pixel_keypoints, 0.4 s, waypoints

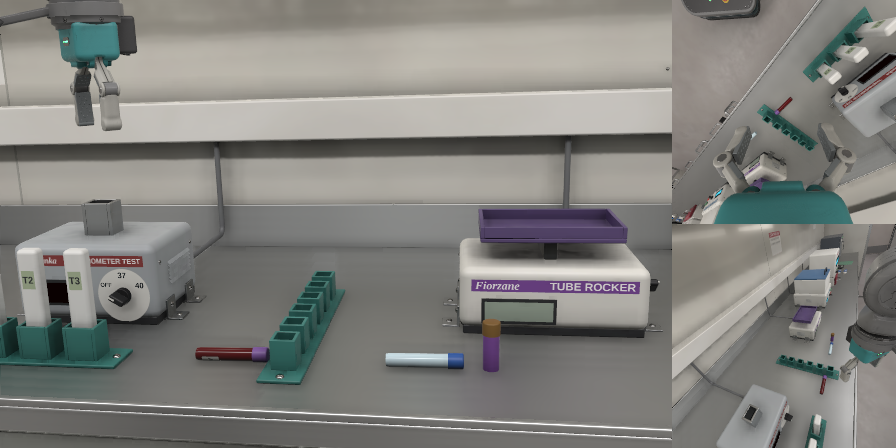R -234 -94 716, 4 97 22, -58 -16 80, 70. Camera 1237, -4 -97 -22

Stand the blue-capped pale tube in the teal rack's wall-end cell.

R261167501285358519262353483
